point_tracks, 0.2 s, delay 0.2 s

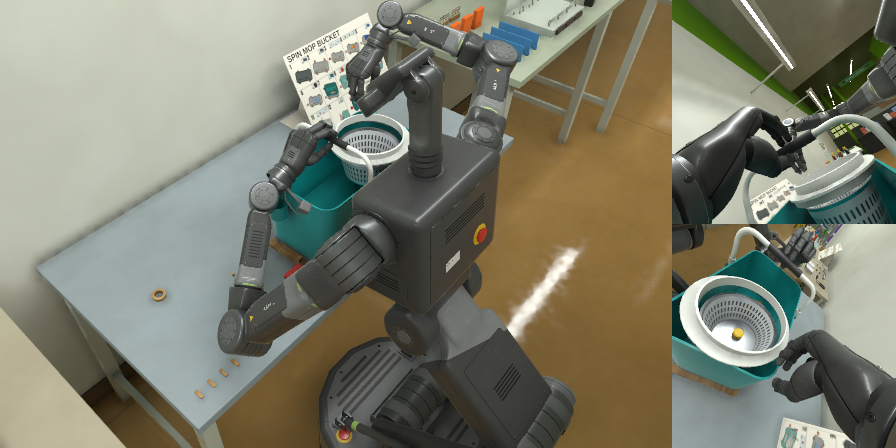R 81 -354 1573, 0 70 71, -70 51 -50, 18, tips 15 30 124, 24 63 125, 7 63 125, -10 40 66, -22 39 60. L -15 -203 1363, 62 -34 70, -16 82 54, 17, tips 14 -31 124, 24 -63 125, 7 -63 125, -10 -43 56, -22 -41 51. Base. Camera 1848, 0 -71 -71
0: (365.7, 56.5, 1.488)
1: (368.7, 93.2, 1.582)
2: (359.5, 98.5, 1.563)
3: (0.015, 0.030, 0.124)
4: (0.024, 0.063, 0.125)
5: (0.007, 0.063, 0.125)
6: (-0.010, 0.040, 0.066)
7: (-0.022, 0.039, 0.060)
10: (295.3, 151.5, 1.279)
11: (327.6, 145.9, 1.373)
12: (330.0, 132.1, 1.353)
13: (0.014, -0.031, 0.124)
14: (0.024, -0.063, 0.125)
15: (0.007, -0.063, 0.125)
16: (-0.010, -0.043, 0.056)
17: (-0.022, -0.041, 0.051)
base: (0.000, 0.000, 0.000)

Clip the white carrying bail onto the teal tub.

0: (365.7, 56.5, 1.488)
1: (368.8, 93.1, 1.582)
2: (359.5, 98.5, 1.563)
7: (-0.021, 0.039, 0.060)
10: (289.5, 153.9, 1.266)
11: (322.2, 150.0, 1.363)
12: (325.2, 132.0, 1.337)
13: (0.015, -0.025, 0.124)
14: (0.023, -0.067, 0.126)
15: (0.007, -0.068, 0.125)
16: (-0.010, -0.041, 0.064)
17: (-0.021, -0.039, 0.057)
